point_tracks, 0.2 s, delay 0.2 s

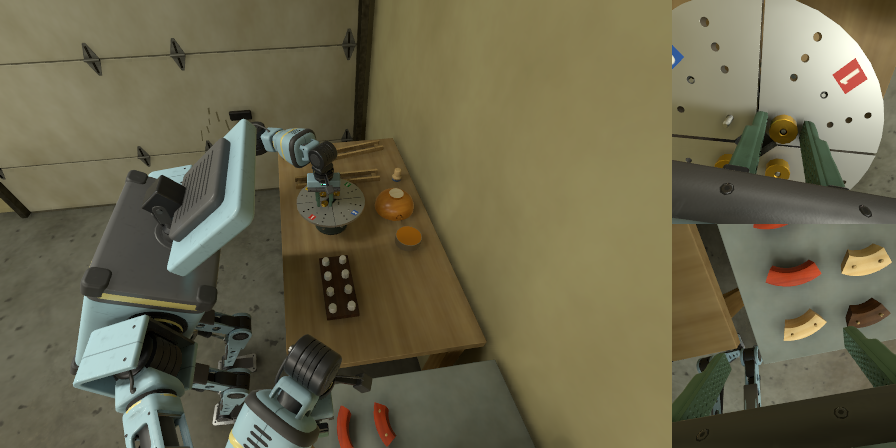R -34 362 676, 1 67 74, 15 74 -66, 110. L -41 -77 1186, 0 67 74, -100 2 -2, 33. Base. Camera 1769, 0 -67 -74
0: (315.4, 380.0, 0.586)
1: (315.3, 365.7, 0.719)
2: (322.4, 434.5, 0.633)
10: (322.7, 175.9, 1.098)
11: (316.3, 201.9, 1.186)
12: (330.9, 201.6, 1.187)
base: (0.000, 0.000, 0.000)

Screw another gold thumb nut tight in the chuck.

0: (315.4, 380.0, 0.586)
1: (315.3, 365.7, 0.718)
2: (322.4, 434.5, 0.633)
10: (322.6, 175.9, 1.097)
11: (321.2, 202.6, 1.182)
12: (326.0, 200.6, 1.189)
